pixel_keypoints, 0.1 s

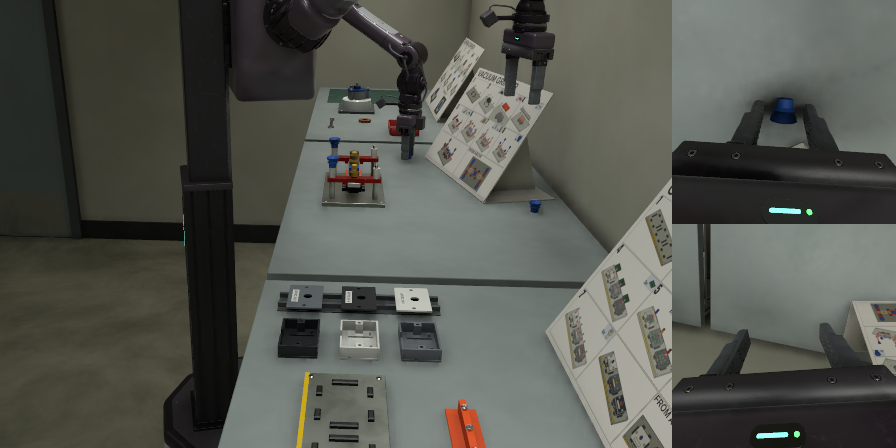R 367 -256 1346, -2 93 36, -30 -35 89, 79. L 211 -209 2018, -2 94 35, 36 -32 87, 45. Base. Camera 1390, 2 -93 -36

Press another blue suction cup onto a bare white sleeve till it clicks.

R691212500 L572334500572390498567396502 B500500500
